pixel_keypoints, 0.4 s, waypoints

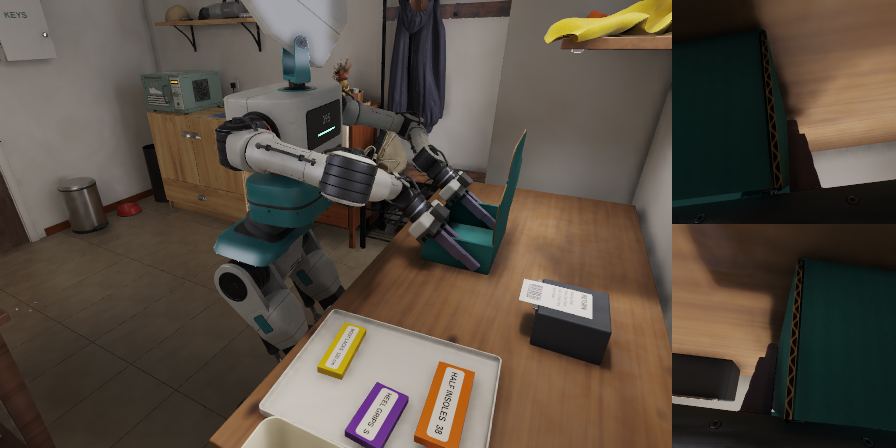R 325 91 928, 72 69 -9, 49 -41 77, 16. L 443 -5 1111, 71 70 -10, 49 -39 77, 9. Base. Camera 519, -2 -90 -44

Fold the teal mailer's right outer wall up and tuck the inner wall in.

R599506502635564500638553500 L623454500656496497654500503 B500500500
